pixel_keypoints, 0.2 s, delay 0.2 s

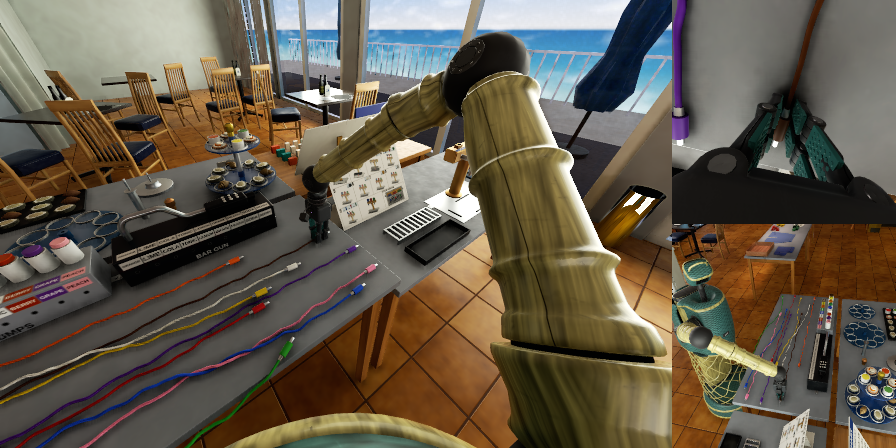R -61 40 899, 0 78 62, -62 -49 61, 16. Base. Camera 1429, 0 -78 -62

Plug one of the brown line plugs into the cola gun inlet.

R479467479482510486479506475 B500500500
